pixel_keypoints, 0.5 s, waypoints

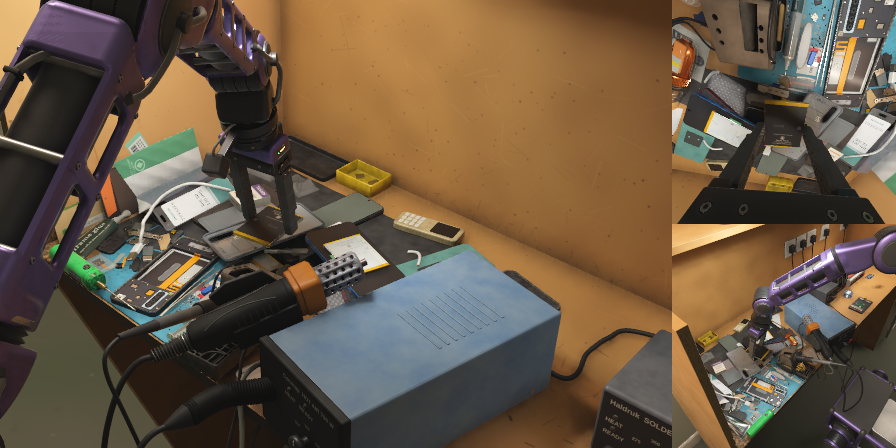R -88 -9 1177, 10 72 68, -85 -30 44, 56. Camera 1493, 1 -84 -54

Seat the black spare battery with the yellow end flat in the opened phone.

R328409499368523503328504496
